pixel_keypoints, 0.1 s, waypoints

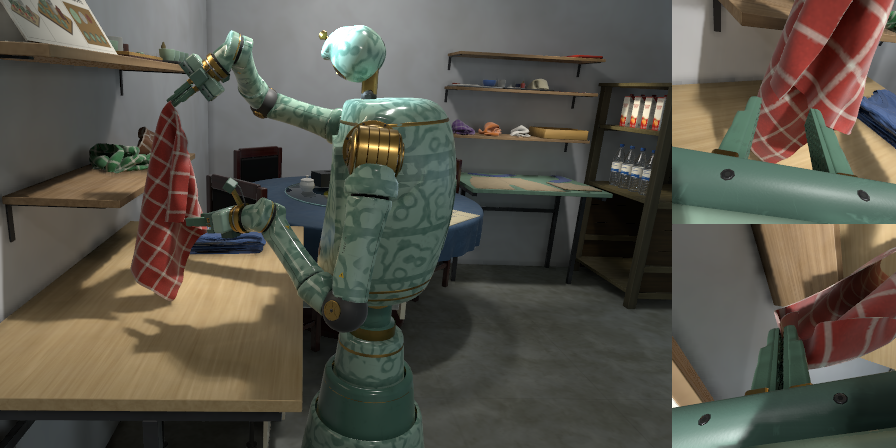R -413 -312 1300, -80 59 13, 60 77 23, 3. L -339 -11 1261, -88 2 47, 46 -22 86, 43. Base. Camera 1397, 5 -96 -26

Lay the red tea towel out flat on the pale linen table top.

R374272500336312501340319499 L406478528370478515357487513 B500500500
